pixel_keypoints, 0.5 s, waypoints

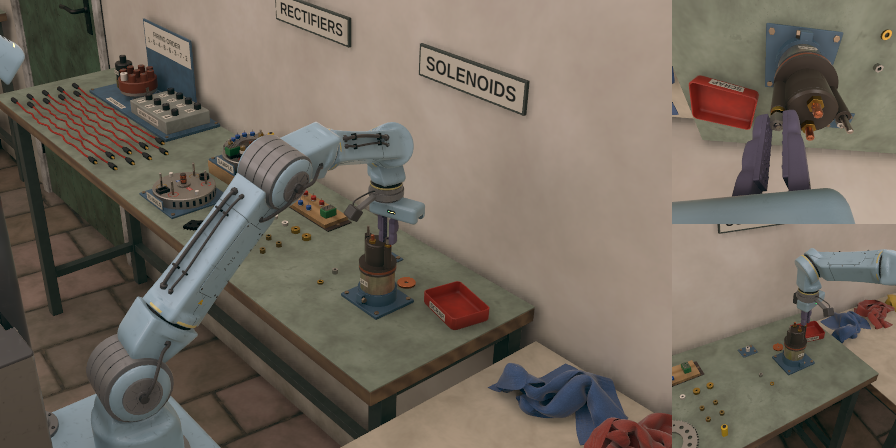R 99 23 1854, 1 88 47, -83 -26 49, 11. Camera 1080, -1 -88 -48

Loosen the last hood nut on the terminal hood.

R550437497554516504544520491
